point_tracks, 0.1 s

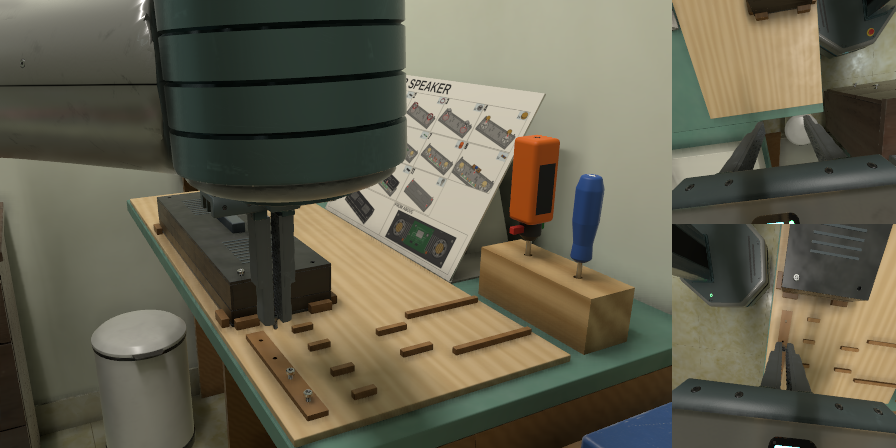R -66 92 674, 1 95 31, 90 -15 42, 8. L -335 -205 1334, 1 95 31, -90 14 -42, 70. Base. Camera 1167, -1 -95 -31
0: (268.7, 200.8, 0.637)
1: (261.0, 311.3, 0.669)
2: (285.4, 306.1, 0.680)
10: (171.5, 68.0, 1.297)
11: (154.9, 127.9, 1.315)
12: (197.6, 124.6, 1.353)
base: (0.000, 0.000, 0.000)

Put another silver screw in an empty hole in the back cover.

0: (279.7, 156.6, 0.662)
1: (274.8, 264.7, 0.694)
2: (291.6, 261.6, 0.703)
10: (171.5, 68.0, 1.297)
11: (154.9, 127.9, 1.315)
12: (197.5, 124.6, 1.353)
